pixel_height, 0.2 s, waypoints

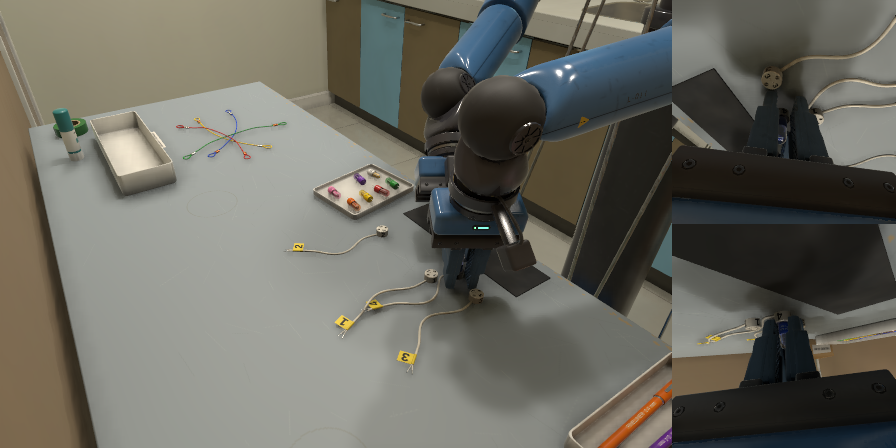R 149 380 480, -2 65 -76, 100 1 -2, 11. L 148 390 447, 0 99 17, -100 0 3, 16. Camera 408, -1 57 82, 100 2 0

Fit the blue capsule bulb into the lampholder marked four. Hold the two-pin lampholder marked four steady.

R456251027501500500497 L460274017500500500496
